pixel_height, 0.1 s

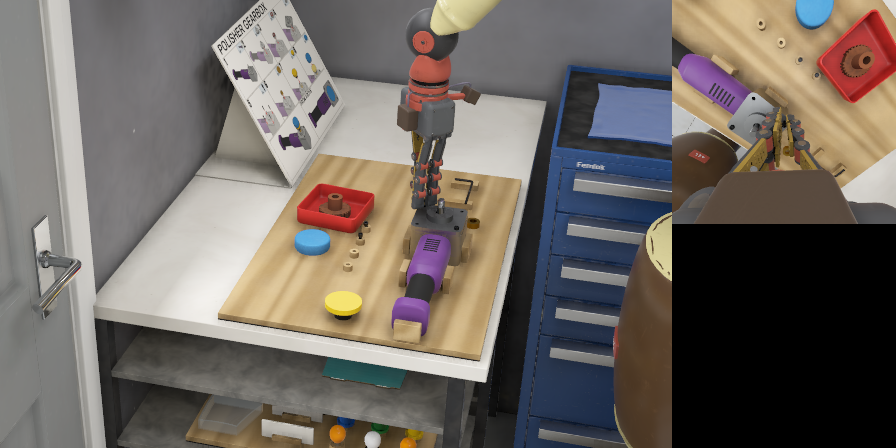R 164 842 1666, 0 100 0, -47 0 88, 7. Base. Camera 943, 1 48 88, 100 -2 0

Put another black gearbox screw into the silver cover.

R420195097500500500493 B500500500
